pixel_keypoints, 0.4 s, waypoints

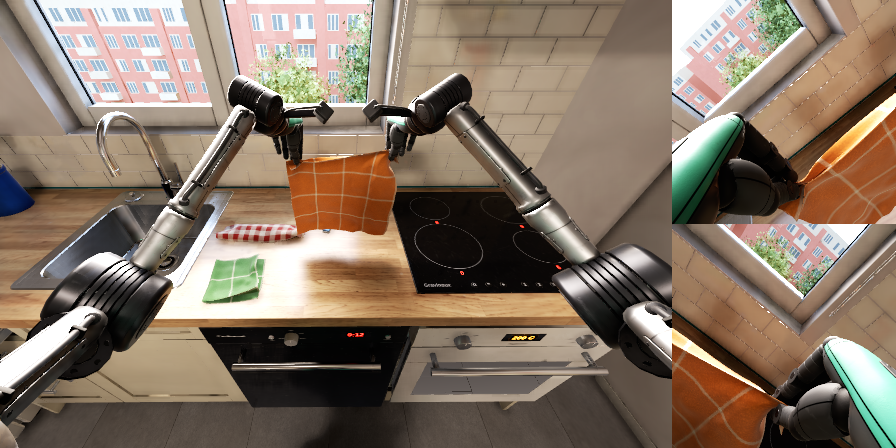R 130 -168 602, -3 54 84, -9 -84 53, 0, tips 13 40 125, 20 48 125, 3 47 125, -13 47 121, -28 49 109. L -93 -162 607, 2 57 82, -10 82 -57, 0, tips 14 -38 126, 18 -51 126, 3 -48 126, -13 -47 122, -28 -49 110. Base. Head 0 39. Camera 733, 0 -77 -63

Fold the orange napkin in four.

R574344370560429377557417389t505526489i500487494m501494497l500501500 L445347365455430378456421382t504472488i501514494m501508496r500499500l500499500 B500500500 E501500
